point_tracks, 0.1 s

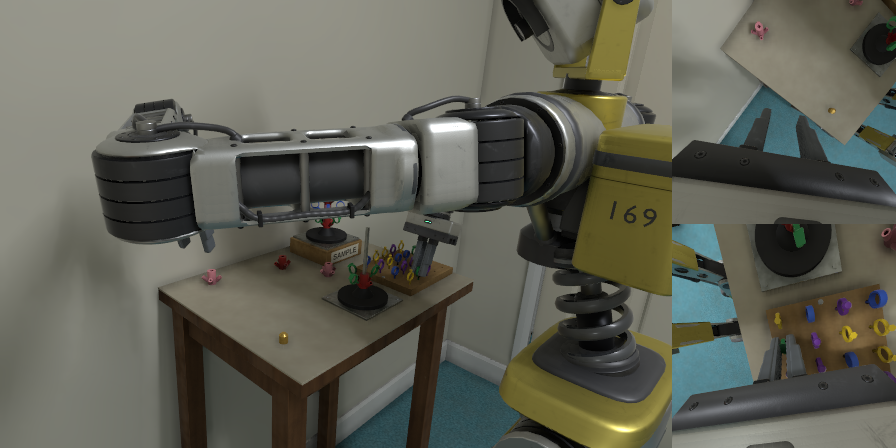R 183 101 1040, -28 96 6, -74 -25 63, 8. L -229 29 775, 6 79 61, 95 14 -27, 36. Base. Camera 454, 5 -95 -31
0: (434.0, 216.3, 1.034)
1: (423.9, 270.8, 1.031)
2: (412.9, 266.8, 1.049)
10: (176.1, 178.1, 0.702)
11: (210.2, 243.1, 0.768)
12: (180.2, 237.9, 0.783)
base: (0.000, 0.000, 0.000)

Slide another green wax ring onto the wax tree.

0: (434.8, 209.2, 1.028)
1: (424.6, 264.0, 1.026)
2: (413.6, 260.1, 1.044)
